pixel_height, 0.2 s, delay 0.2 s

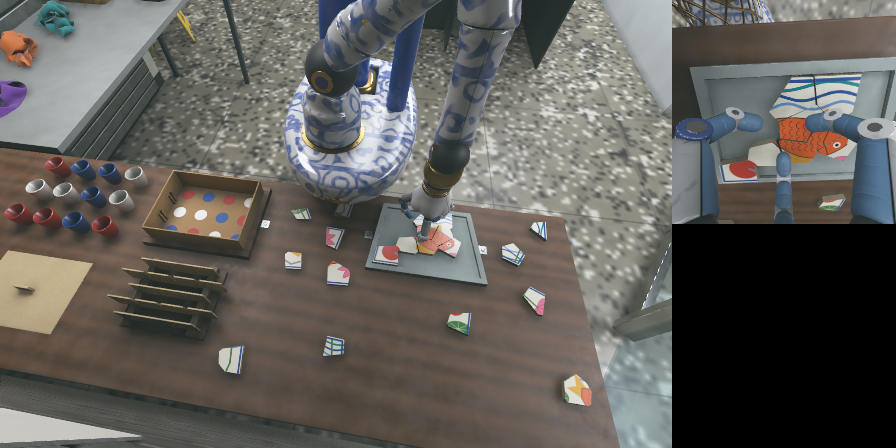R 216 709 441, 1 100 1, 75 0 -66, 52, tips 0 -34 135, 29 17 134, -30 17 135. Base. Camera 753, 0 85 53, 100 0 0

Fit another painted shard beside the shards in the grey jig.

R392251044500512501501t500500500i500500500m500500500 B500500500
